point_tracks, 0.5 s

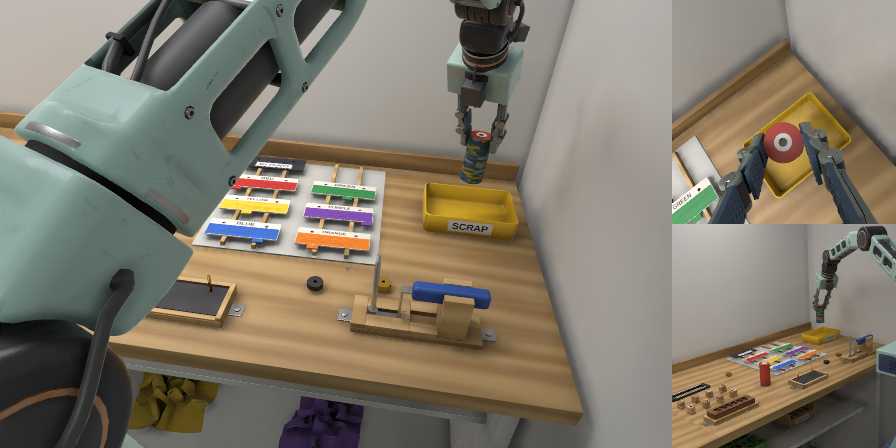R 254 -153 856, 22 50 84, 85 34 -42, 39. Base. Camera 541, 4 -81 -58
0: (482.1, 85.8, 0.755)
1: (463.4, 131.6, 0.868)
2: (495.9, 140.4, 0.843)
base: (0.000, 0.000, 0.000)

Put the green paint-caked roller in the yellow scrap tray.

0: (478.1, 105.5, 0.777)
1: (463.8, 147.7, 0.889)
2: (489.7, 155.2, 0.868)
